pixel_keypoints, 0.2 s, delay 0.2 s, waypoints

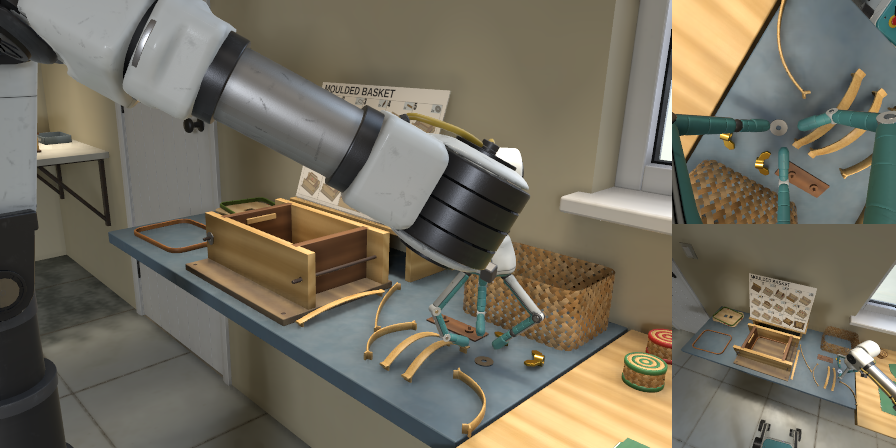R 227 207 935, -1 96 28, -74 -20 65, 40, tips 0 -27 167, 23 13 168, -23 13 168. Base. Camera 483, 0 -96 -28

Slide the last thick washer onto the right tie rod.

R651595512662707512629688512t500500500i500500500m500500500 B500500500
